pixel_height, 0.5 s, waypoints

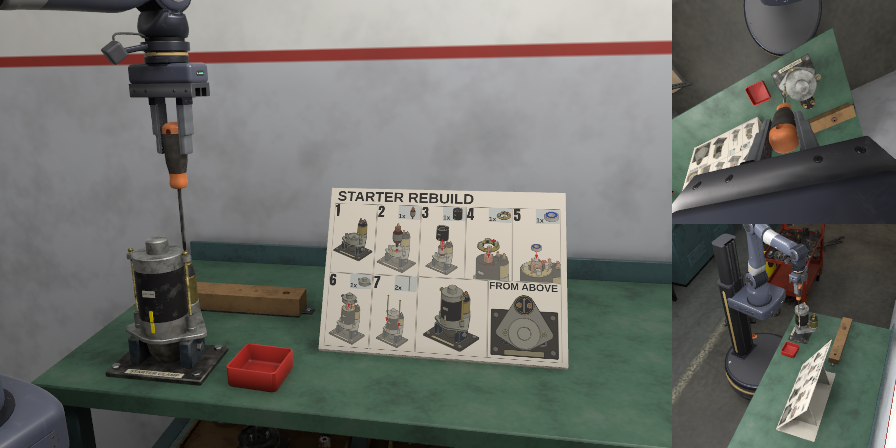R -249 118 882, 0 100 -1, -93 0 37, 31. Camera 495, -1 27 96, 100 2 0

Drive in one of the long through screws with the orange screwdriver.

R176144377500365501491
